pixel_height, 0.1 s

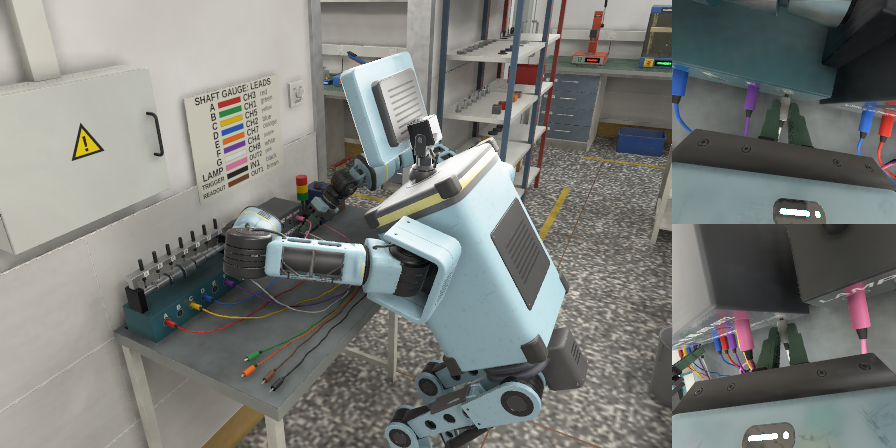R -126 780 1572, -65 75 -11, 45 50 74, 13. L -299 780 1288, -43 87 25, 52 1 85, 12. Base. Camera 829, -1 44 90, 100 3 0

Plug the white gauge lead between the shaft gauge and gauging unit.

R302228049501501502488 L237272050501500502488
